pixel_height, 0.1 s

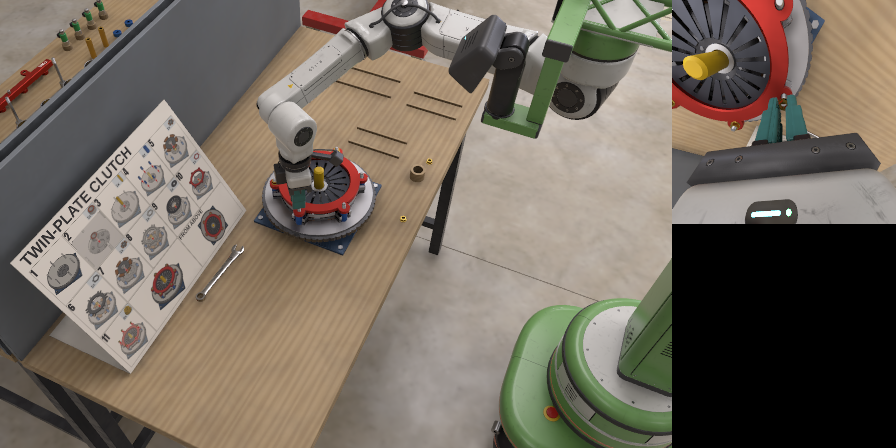R -84 1123 952, 0 100 -1, 23 -1 -97, 12. Base. Camera 1250, 0 79 62, 100 0 0

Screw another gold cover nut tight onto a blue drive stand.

R297200123501500500488 B500500500
